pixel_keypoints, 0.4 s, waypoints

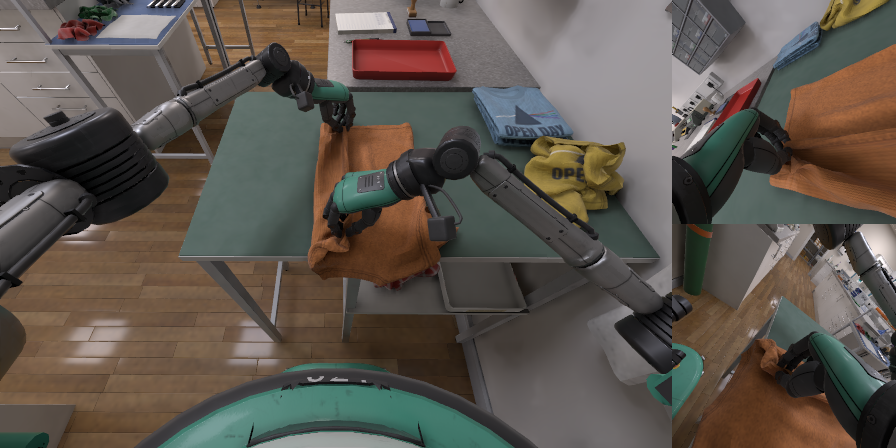R 20 12 482, -13 54 83, -99 -16 -5, 0, tips 17 44 122, 21 60 125, 4 57 125, -13 54 122, -28 55 109. L 13 -235 658, 18 47 86, -87 49 -8, 0, tips 16 -44 122, 22 -58 125, 5 -56 124, -13 -53 121, -28 -55 109. Base. Head 0 52. Camera 1339, 0 -56 -83

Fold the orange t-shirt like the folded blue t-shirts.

R529437488522507491508503491t499490501i500502499m500506500r500510500l499509500 L498282497503355497513347498t499511502i499495500m499493501r500489500l500491500 B501500500
